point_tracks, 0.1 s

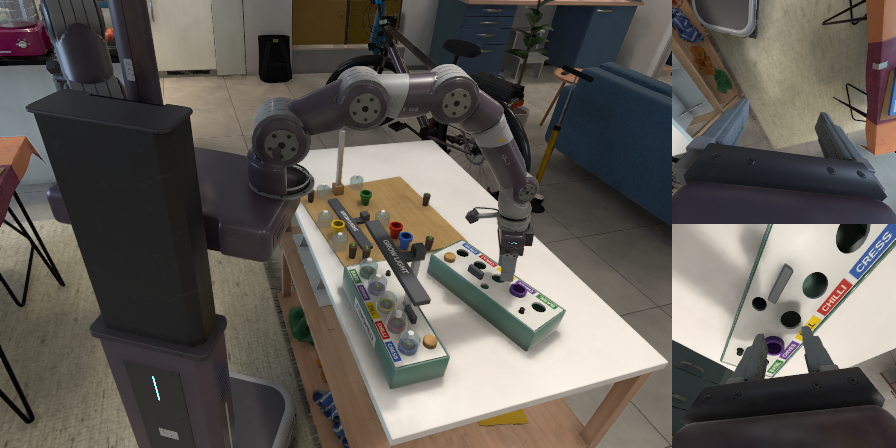R 406 106 1088, 8 84 53, 23 -54 81, 49. L -686 -322 1243, -6 81 58, -97 -18 14, 94. Base. Camera 803, 6 -81 -58
0: (511.0, 225.1, 1.024)
1: (506.1, 276.6, 1.059)
2: (503.9, 258.7, 1.116)
10: (71.6, 60.3, 1.174)
11: (64.9, 102.2, 1.251)
12: (102.5, 108.1, 1.235)
base: (0.000, 0.000, 0.000)

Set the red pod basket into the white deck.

0: (489.2, 211.8, 1.055)
1: (487.5, 262.1, 1.091)
2: (478.1, 245.4, 1.149)
10: (71.6, 60.4, 1.174)
11: (65.0, 102.2, 1.252)
12: (102.5, 108.1, 1.236)
